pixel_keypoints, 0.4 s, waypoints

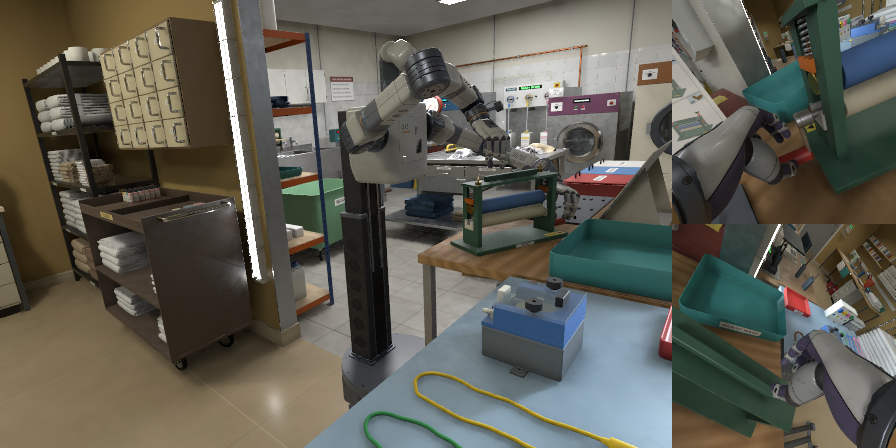R 486 -182 1222, 8 97 25, 37 20 -91, 17, tips 14 24 125, 15 69 125, 6 43 75, -10 40 66, -21 39 60. L 773 -27 1392, -16 98 -14, -28 9 95, 36, tips 15 -22 124, 24 -72 125, 6 -72 125, -10 -41 66, -22 -39 60. Base. Camera 444, -8 -96 -26

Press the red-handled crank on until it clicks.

R660361526655419526664420526t500500500i500500500m500500500r500500500l500500500 L729442486719494489735491482t499500500i500500500m500500500r500500500l501500499
